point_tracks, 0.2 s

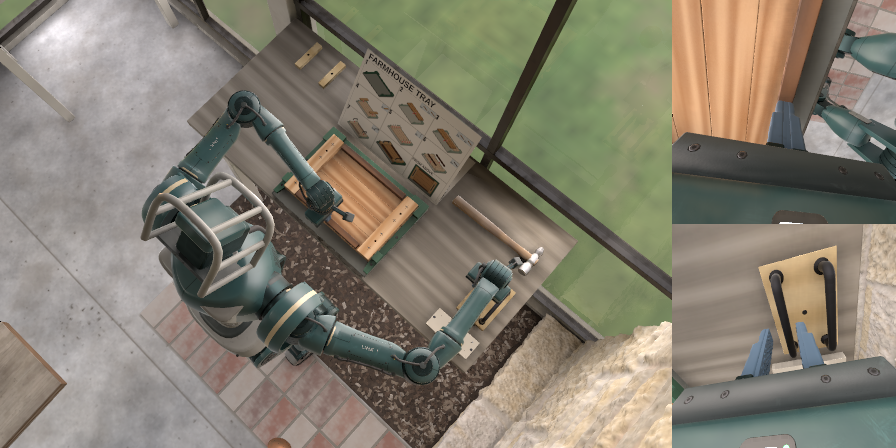R 413 184 1653, 6 27 96, 73 65 -23, 31. L -28 -21 1751, 7 28 96, -69 71 -16, 0. Base. Camera 1744, -6 -28 -96
0: (488.7, 280.2, 1.538)
1: (473.5, 281.9, 1.659)
2: (487.5, 293.9, 1.647)
10: (322.3, 203.6, 1.636)
11: (323.6, 218.3, 1.750)
12: (328.1, 213.6, 1.753)
base: (0.000, 0.000, 0.000)

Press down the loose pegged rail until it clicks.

0: (488.7, 280.3, 1.538)
1: (473.6, 281.9, 1.659)
2: (487.5, 293.9, 1.647)
10: (322.6, 204.6, 1.645)
11: (323.8, 219.2, 1.758)
12: (328.3, 214.5, 1.761)
